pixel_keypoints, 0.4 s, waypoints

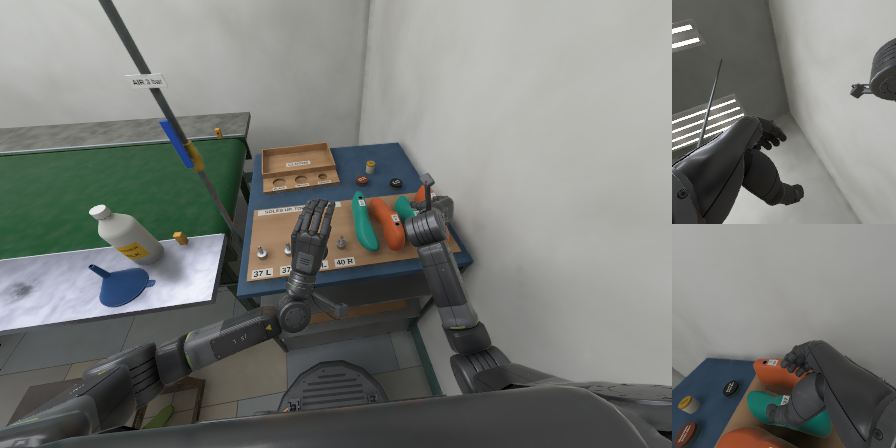R 270 -66 682, -14 -24 96, 98 -15 10, 58, tips 15 10 124, 21 84 125, 4 84 125, -12 84 122, -27 84 111. L -18 -14 529, 28 -74 61, -6 62 78, 70, tips 15 -4 124, 21 -89 125, 4 -89 125, -12 -90 122, -27 -92 108. Base. Head -5 50. Camera 1455, 0 -64 -76

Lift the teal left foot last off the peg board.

R608486529575476525596471523t500500500i500500499m500500500r500500500l500502499 L475553503491508507493469497t500500500i500500501m500500500r500500500l500500500 B500500500
